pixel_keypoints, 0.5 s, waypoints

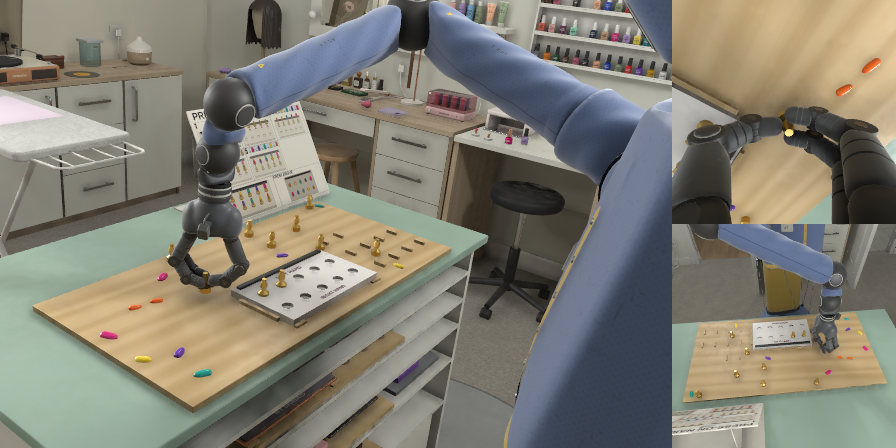R -247 115 1263, -15 91 38, -98 -18 4, 1, tips 0 -13 158, 15 10 160, -15 11 160. Base. Camera 1443, 9 -92 -37

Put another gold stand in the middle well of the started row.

R439458534436543533429540533t500501500i500500500m500499499 B500500500
